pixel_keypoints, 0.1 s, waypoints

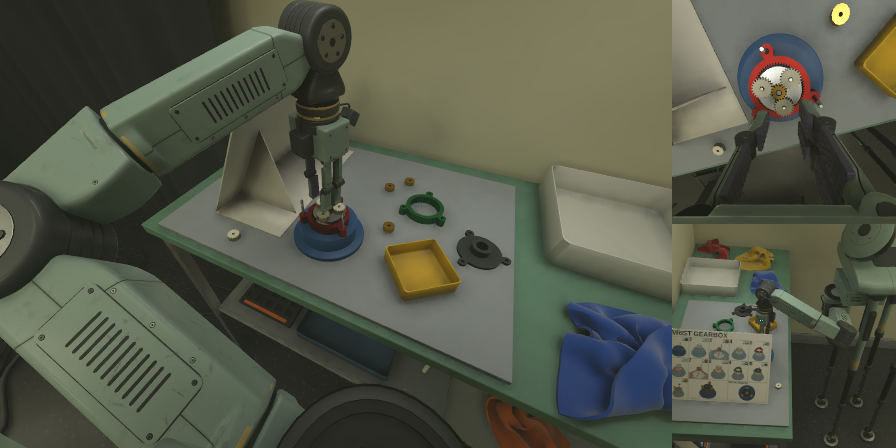R -26 -57 499, 0 71 71, 72 49 -49, 33. Base. Head 18 45. Camera 458, 0 -71 -71

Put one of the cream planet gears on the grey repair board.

R483393557477465546495483549 B500500500 E496499
